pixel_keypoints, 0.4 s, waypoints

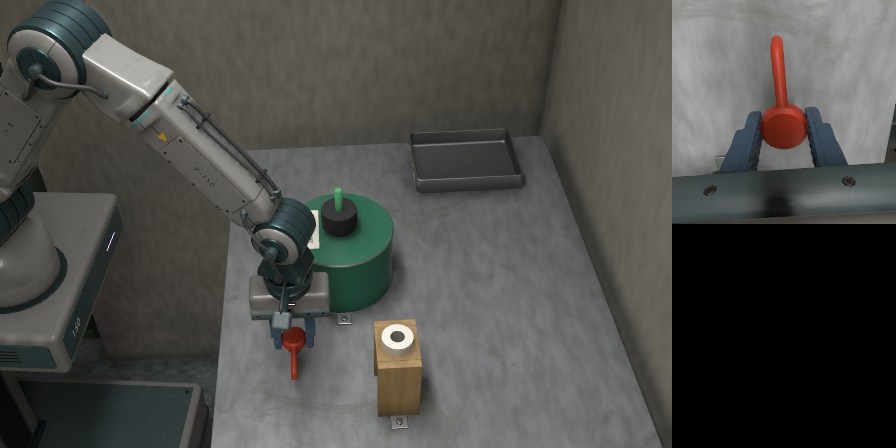R -63 172 1199, 2 73 69, -100 5 -2, 36. Camera 993, -3 -73 -68

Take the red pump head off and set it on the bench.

R454614522474690520444693521
